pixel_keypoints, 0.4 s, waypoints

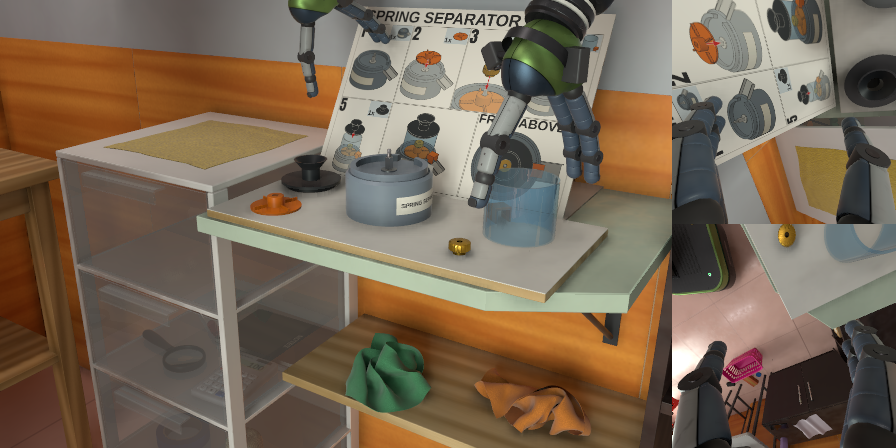R 199 -45 719, 2 94 35, 84 -21 50, 126, tips 0 -75 146, 12 74 147, -12 74 147. L 16 -258 1137, 42 72 55, -73 63 -27, 126, tips 0 75 145, 12 -74 147, -12 -74 147. Camera 354, -2 -93 -35

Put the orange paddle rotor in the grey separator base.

R706249500 L473160492470296497537233485t500488500i500512500m500512500
